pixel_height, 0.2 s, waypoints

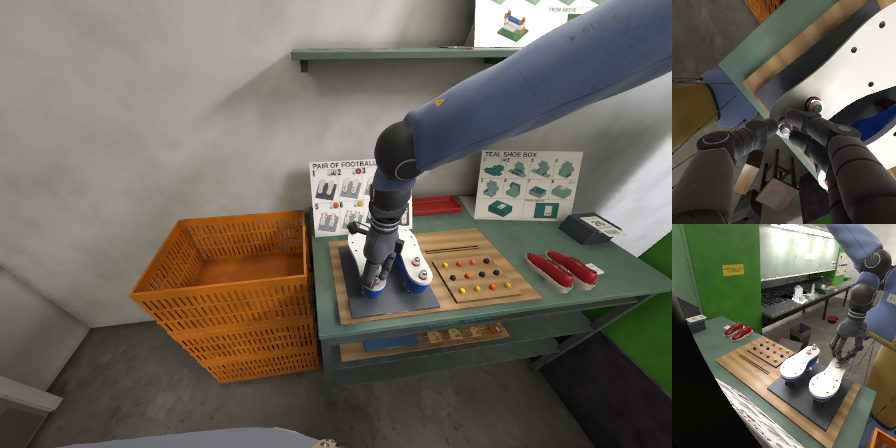R 103 490 372, 0 100 0, 54 0 84, 11, tips 0 -19 176, 15 10 178, -15 18 178. Base. Camera 639, 0 64 77, 100 0 0

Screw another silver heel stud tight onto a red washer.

R374276149501547500498t500502500i500497500m500499500
